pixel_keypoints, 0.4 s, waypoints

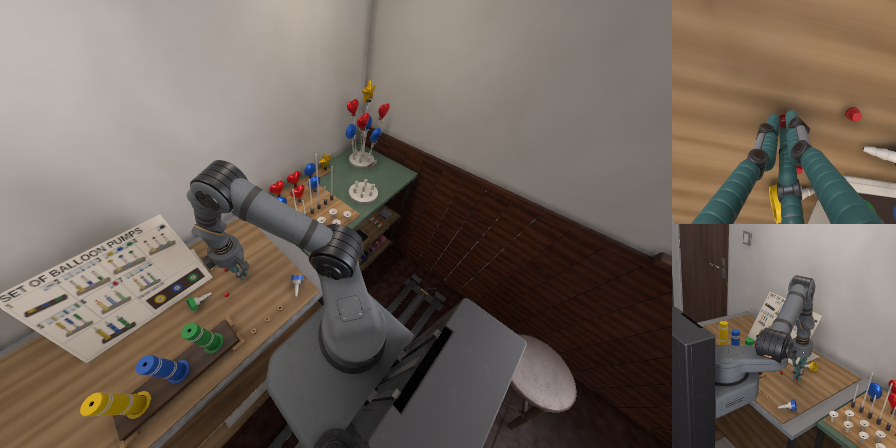R -371 198 887, 0 63 78, 14 77 -62, 10. Base. Camera 846, 0 -63 -78

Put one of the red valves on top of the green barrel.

R369555303387578323386585329 B500500500
